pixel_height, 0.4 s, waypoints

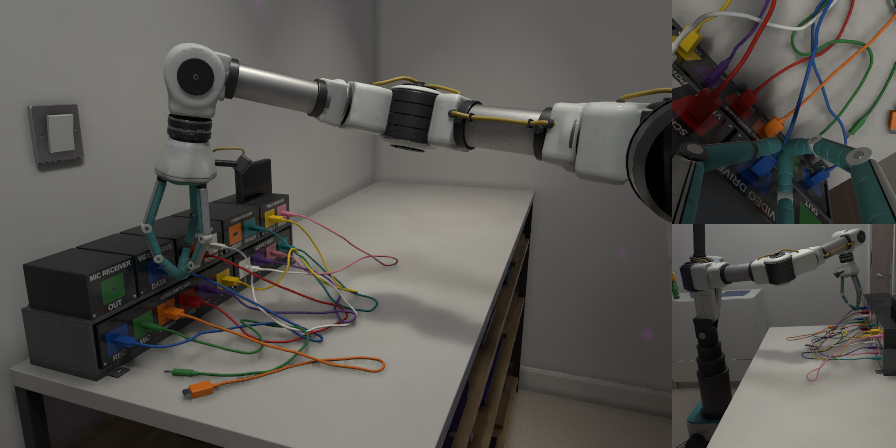R -241 271 778, -17 98 7, -10 5 -99, 0, tips 0 -9 199, 4 2 200, -3 3 199. Base. Camera 393, 0 25 97, 100 1 0

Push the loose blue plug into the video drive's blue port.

R173269122501500501533t500522491i471483484m527483486 B500500500
